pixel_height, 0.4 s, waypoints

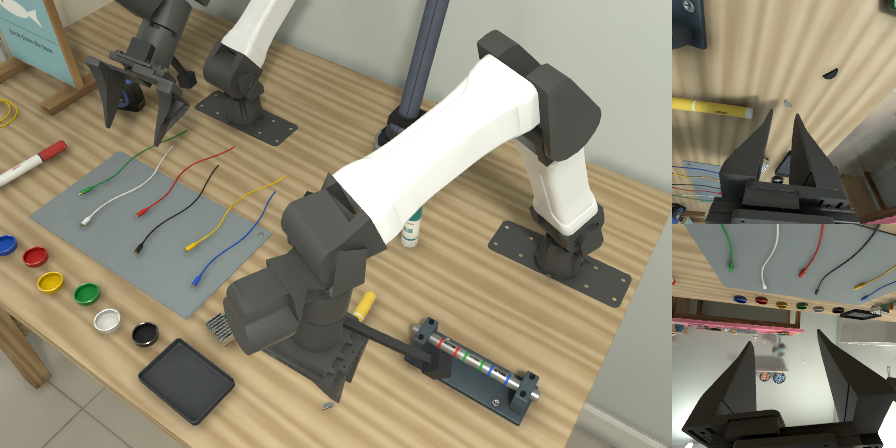R -305 597 727, -36 60 -72, 93 22 -28, 75. L 4 663 342, -12 99 4, -48 -2 -88, 26. Camera 718, 0 74 67, 100 0 0

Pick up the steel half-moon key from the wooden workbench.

L331389042493558491500
